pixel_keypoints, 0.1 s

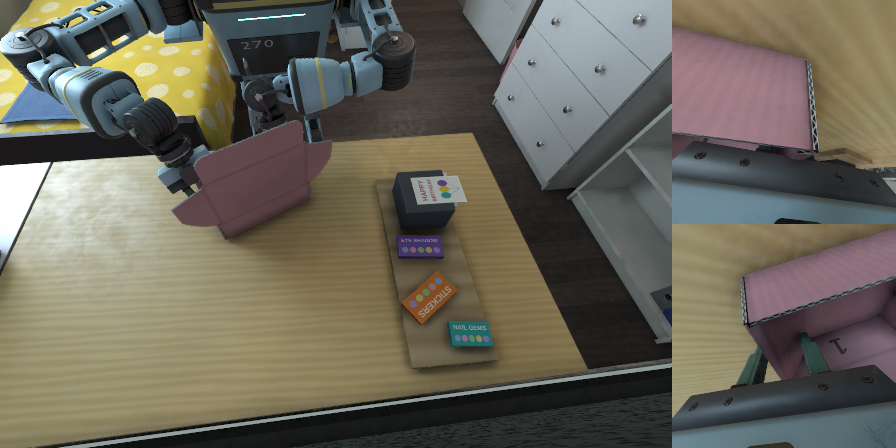R -285 -51 727, 35 71 61, 82 -55 16, 44. L -107 -130 811, 30 80 53, 84 -48 25, 14. Base. Camera 653, 2 -52 -86

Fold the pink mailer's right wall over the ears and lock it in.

R354407534370482515392467521 L442367512464426508456433511 B500500500
